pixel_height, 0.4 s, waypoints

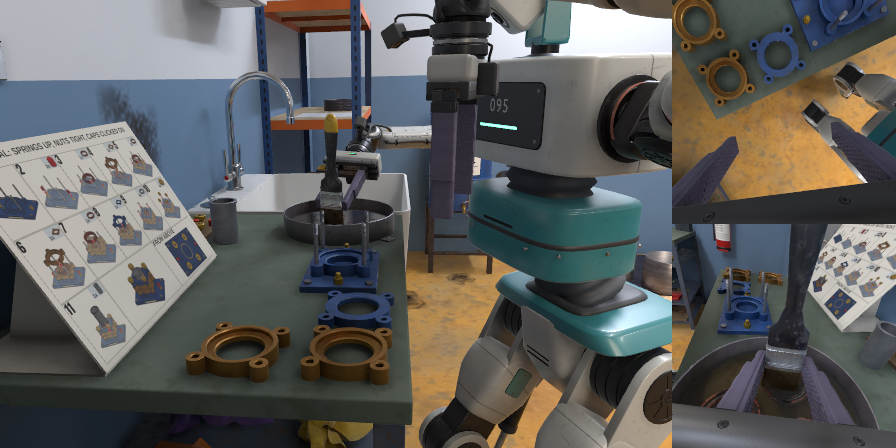R -13 258 1101, -34 43 -84, -93 -4 36, 50. L 144 144 635, -1 100 0, 39 1 92, 128. Base. Camera 331, -1 27 96, 100 2 0

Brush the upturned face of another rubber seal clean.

R325201071497501489490 L452195187500500500500 B500500500
